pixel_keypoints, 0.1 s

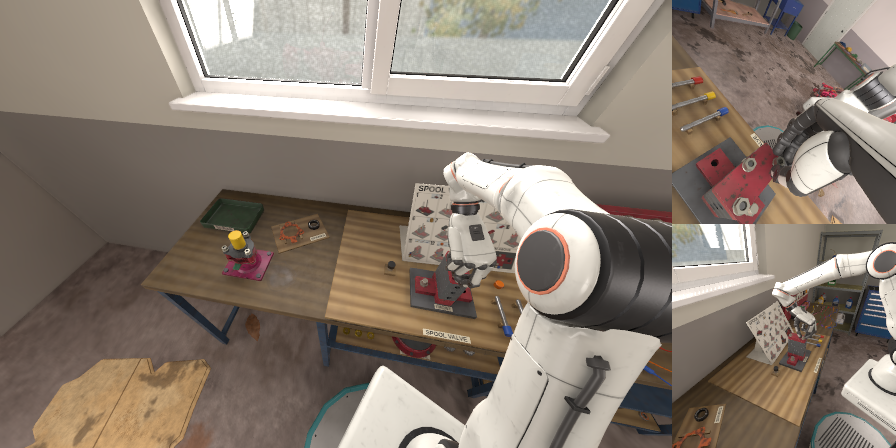R 369 142 669, 0 68 73, 15 73 -67, 15, tips 21 48 176, 33 84 177, 9 86 177, -14 60 82, -31 57 75. Base. Camera 807, 0 -69 -73

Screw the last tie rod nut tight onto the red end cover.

R639532500614561500628577498t500499500i500500500m500500500r500496505l500500504 B500500500
